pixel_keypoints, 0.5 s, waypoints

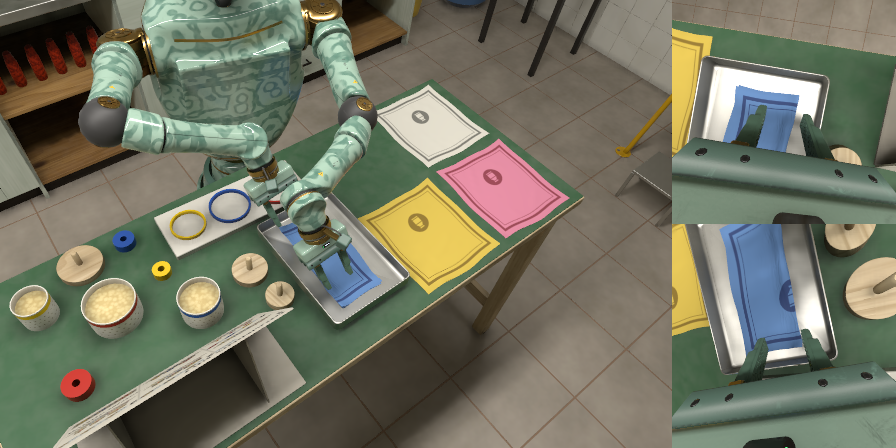R -118 -22 1253, 33 75 58, -80 55 -25, 48. L 3 115 1155, 33 76 57, -80 54 -26, 48. Base. Camera 1905, 5 -60 -80

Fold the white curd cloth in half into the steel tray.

R470369501494427500471445494 L525455502523534494547513501 B500500500
